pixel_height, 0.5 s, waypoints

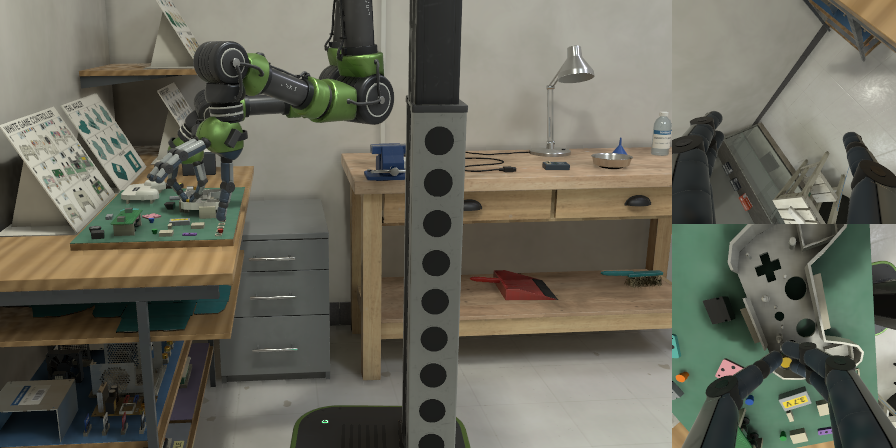R -377 409 1823, 0 100 0, 99 0 -14, 3, tips 0 -10 146, 12 6 146, -12 13 148. L -255 278 1257, -44 81 -39, 62 59 52, 126, tips 0 75 145, 12 -74 147, -12 -74 147. Base. Camera 474, 0 26 97, 100 1 0

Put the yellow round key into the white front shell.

R188198059500500500497t500503499i500500500m500493497 L190193195
